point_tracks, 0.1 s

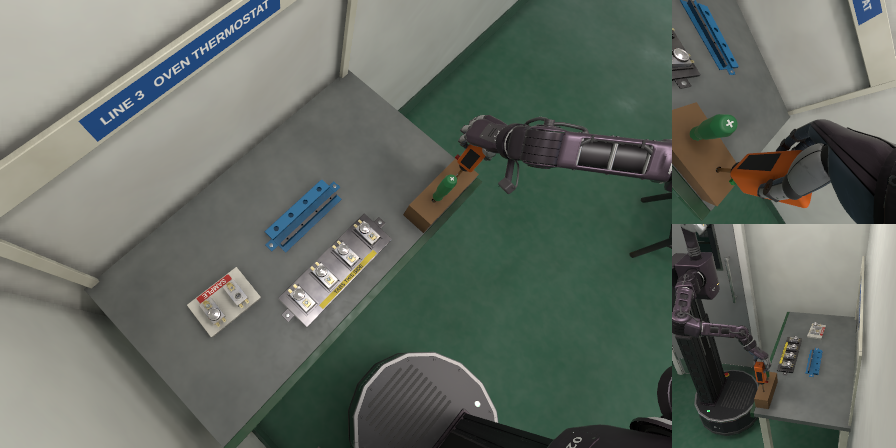R 300 -162 892, 22 7 97, -79 -58 22, 36, tips 17 12 107, 20 61 105, 2 59 104, -11 58 104, -24 79 90. Base. Camera 1824, 6 -32 -95
0: (483.5, 130.7, 0.775)
1: (487.6, 154.0, 0.886)
2: (465.1, 139.8, 0.898)
3: (0.017, 0.012, 0.107)
4: (0.020, 0.061, 0.105)
5: (0.002, 0.059, 0.104)
6: (-0.011, 0.058, 0.104)
7: (-0.024, 0.079, 0.090)
base: (0.000, 0.000, 0.000)

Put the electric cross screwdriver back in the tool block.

0: (478.5, 137.5, 0.797)
1: (480.2, 157.6, 0.910)
2: (464.1, 147.4, 0.919)
3: (0.013, 0.046, 0.099)
4: (0.019, 0.048, 0.102)
5: (0.003, 0.048, 0.100)
6: (-0.010, 0.050, 0.101)
7: (-0.023, 0.079, 0.090)
